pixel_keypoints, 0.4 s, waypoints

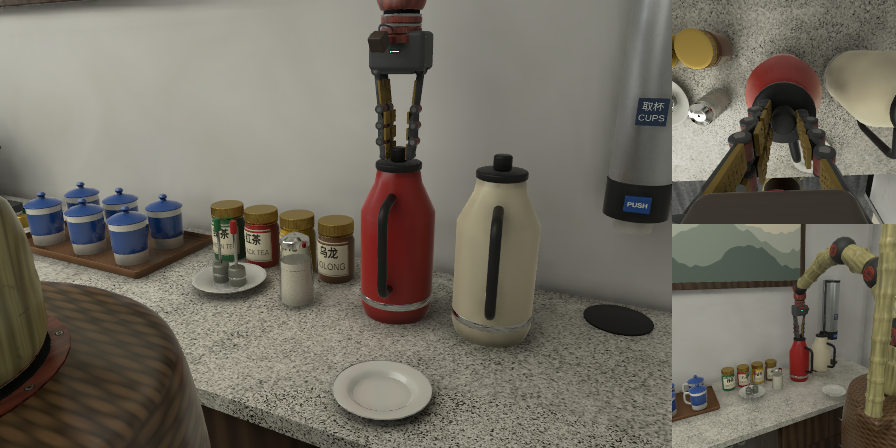R 105 -129 902, 2 95 31, 88 13 -45, 26. Camera 462, -2 -95 -31

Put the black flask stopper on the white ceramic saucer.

R563265498556376492568378504
